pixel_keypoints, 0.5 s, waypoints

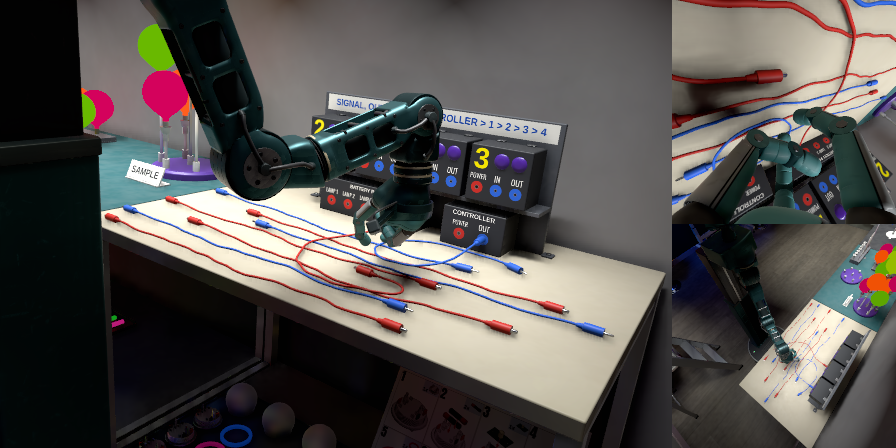R 75 32 1003, -29 60 75, -34 -79 50, 32, tips 0 30 107, 19 11 152, -19 11 152. Base. Camera 367, 8 -95 -29

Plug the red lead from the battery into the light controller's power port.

R578477473545564460528531450t500500500i500500500m500500500 B500500500
